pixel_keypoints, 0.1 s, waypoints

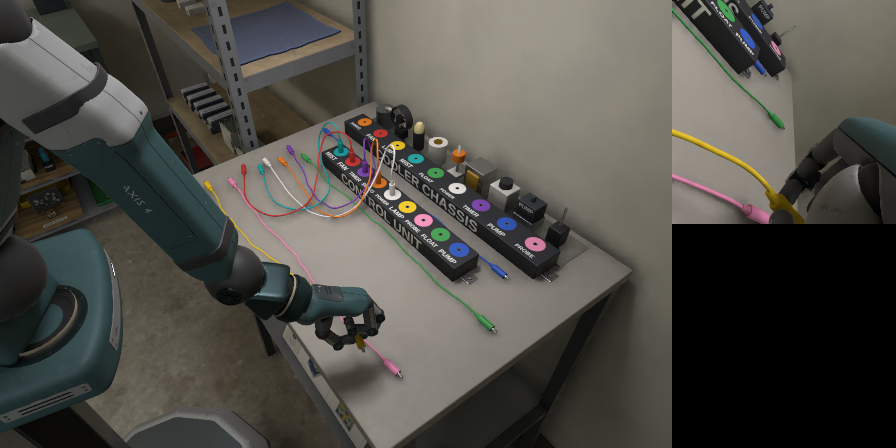R 38 182 716, 32 81 50, 93 -38 1, 0, tips 17 36 105, 18 57 107, 7 45 62. Base. Camera 1537, -8 -72 -69

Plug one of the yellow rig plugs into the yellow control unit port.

R497576483519661495530655493t501507497i501491495m500500500 B500500500
